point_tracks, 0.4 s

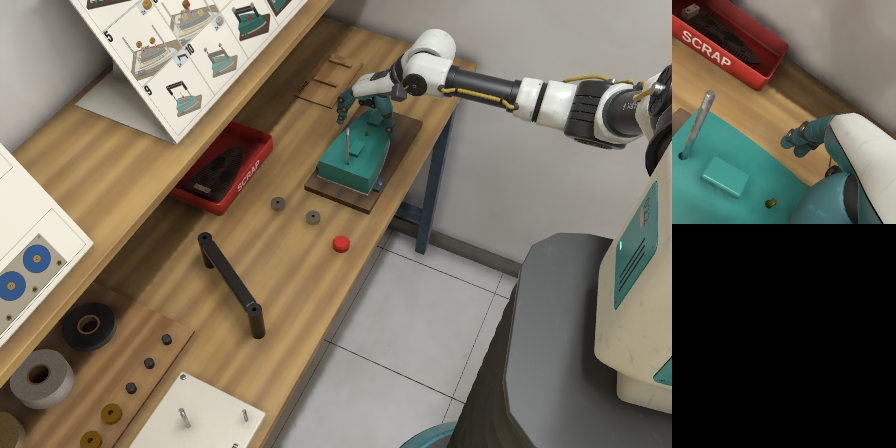R 63 -203 1331, -5 67 74, -89 -36 26, 96, tips 15 -10 124, 24 102 125, 6 103 126, -10 40 66, -22 39 60. Base. Camera 1035, 1 -61 -79
0: (371.1, 75.1, 1.242)
1: (391.7, 133.3, 1.316)
2: (340.3, 115.0, 1.346)
3: (0.015, -0.010, 0.124)
4: (0.024, 0.102, 0.125)
5: (0.006, 0.103, 0.126)
6: (-0.010, 0.040, 0.066)
7: (-0.022, 0.039, 0.060)
base: (0.000, 0.000, 0.000)

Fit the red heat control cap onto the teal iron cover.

0: (368.2, 90.4, 1.160)
1: (381.0, 143.6, 1.250)
2: (341.7, 130.7, 1.263)
3: (0.015, 0.009, 0.125)
4: (0.024, 0.080, 0.125)
5: (0.006, 0.083, 0.126)
7: (-0.021, 0.039, 0.059)
